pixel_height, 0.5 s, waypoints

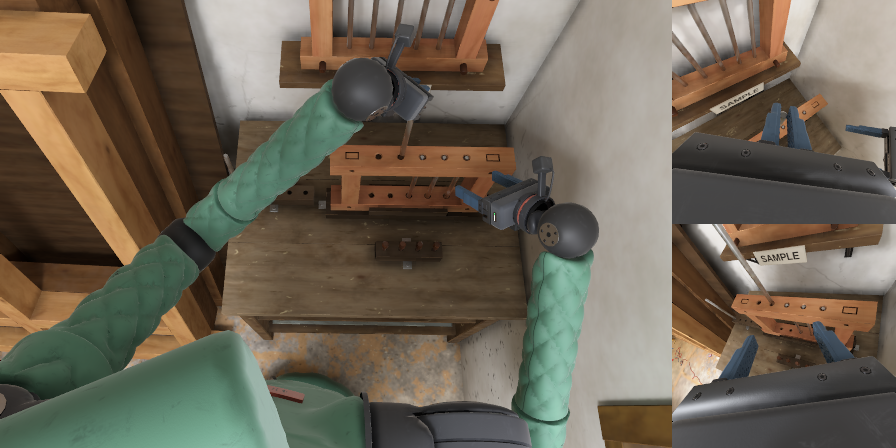R 279 850 403, -43 61 67, 89 15 43, 78. L 149 728 537, 53 67 52, 70 -1 -71, 11. Base. Camera 1271, 0 94 35, 100 0 0

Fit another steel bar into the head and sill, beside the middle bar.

R479184421 L404137371500500500489 B500500500
